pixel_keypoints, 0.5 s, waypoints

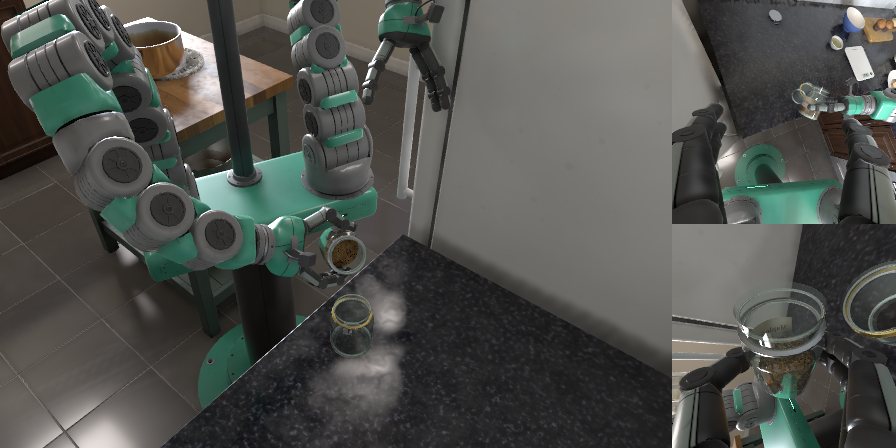R 13 42 879, 81 8 59, -18 98 12, 57, tips 0 -38 145, 12 34 146, -12 38 146. L 115 -205 866, 3 100 4, -86 5 -51, 126, tips 0 75 145, 12 -74 147, -12 -74 147. Camera 1663, 0 -75 -66

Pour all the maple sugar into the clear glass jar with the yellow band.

R445536504510511504503564506t500527493i500477495m500478496 L567202500
